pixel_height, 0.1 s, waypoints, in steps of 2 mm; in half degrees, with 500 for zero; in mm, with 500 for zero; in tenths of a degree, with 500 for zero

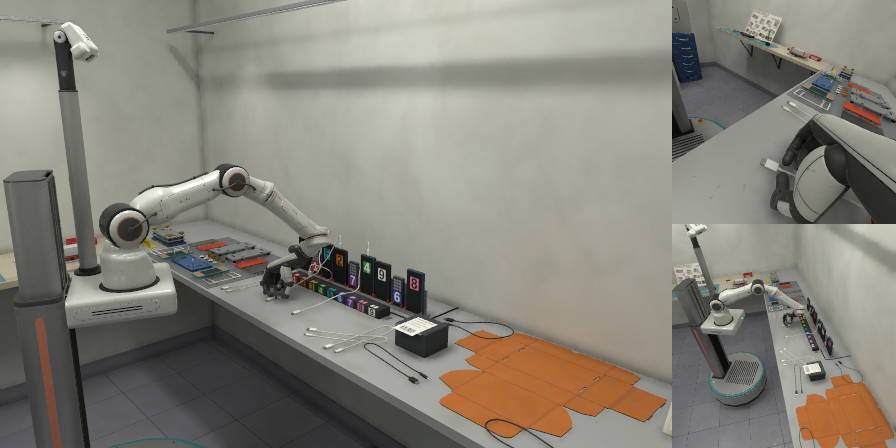R -239 760 1922, -18 95 -26, -80 1 59, 3, tips 24 48 154, 25 85 157, 9 61 105, -14 57 94, -30 55 85. Base. Camera 1538, 0 24 97, 100 1 0

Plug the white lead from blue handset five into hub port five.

R273298389500501500497t500505500i500496500m500500500r500500500l500500500 B500500500
